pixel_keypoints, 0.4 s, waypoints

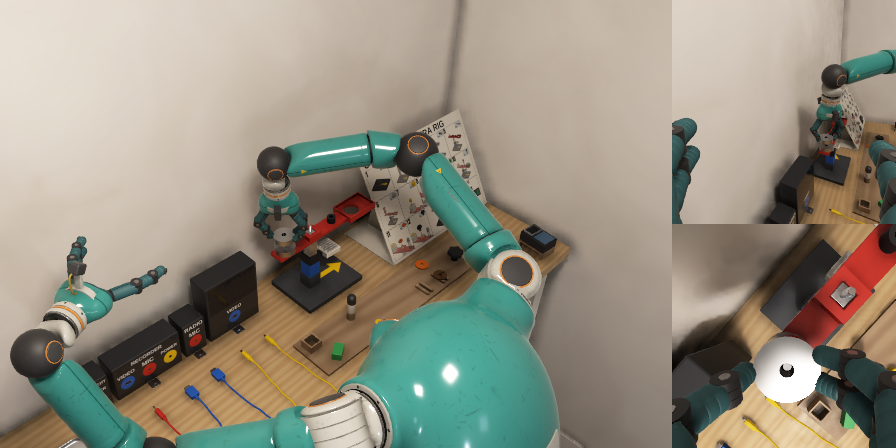R -125 22 1680, 2 63 77, 100 -1 -2, 42, tips 0 -30 145, 12 30 147, -12 29 146. L -374 63 1233, 27 -54 80, 95 28 -13, 126, tips 0 75 145, 12 -74 147, -12 -74 147. Base. Camera 1297, 2 -78 -62

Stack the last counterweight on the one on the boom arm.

R443470507437520506457520506t500519494i500483496m500484496 L245618500322571500245535500 B500500500
